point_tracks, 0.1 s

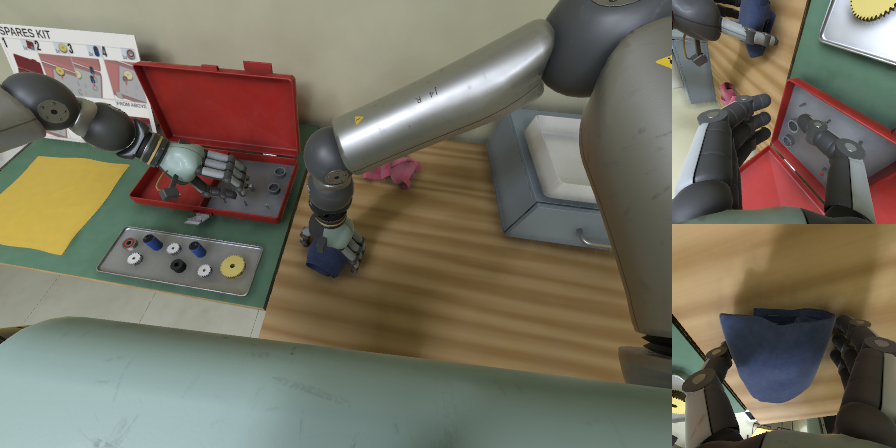R -12 64 624, -1 53 85, 94 30 -18, 113, tips 0 -66 145, 23 65 146, 0 65 147, -23 65 147. L -226 -80 590, 69 36 63, -72 40 57, 31, tips 0 25 145, 23 -23 146, 0 -23 147, -23 -23 147. Base. Camera 585, 0 -53 -85
0: (329.9, 223.2, 0.522)
1: (304.4, 241.0, 0.635)
2: (356.8, 259.0, 0.612)
3: (0.000, -0.066, 0.145)
4: (0.023, 0.065, 0.146)
5: (0.000, 0.065, 0.147)
6: (-0.023, 0.065, 0.147)
10: (177.2, 160.4, 0.515)
11: (228.8, 192.7, 0.604)
12: (240.1, 182.1, 0.576)
13: (0.000, 0.025, 0.145)
14: (0.023, -0.023, 0.146)
15: (0.000, -0.023, 0.147)
16: (-0.023, -0.023, 0.147)
base: (0.000, 0.000, 0.000)

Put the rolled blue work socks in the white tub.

0: (329.8, 223.2, 0.522)
1: (307.6, 242.1, 0.634)
2: (353.5, 257.9, 0.613)
3: (0.000, -0.053, 0.146)
4: (0.023, 0.052, 0.147)
5: (0.000, 0.053, 0.148)
6: (-0.023, 0.052, 0.148)
10: (177.3, 160.3, 0.515)
11: (228.8, 192.7, 0.605)
12: (240.1, 182.1, 0.576)
14: (0.023, -0.024, 0.146)
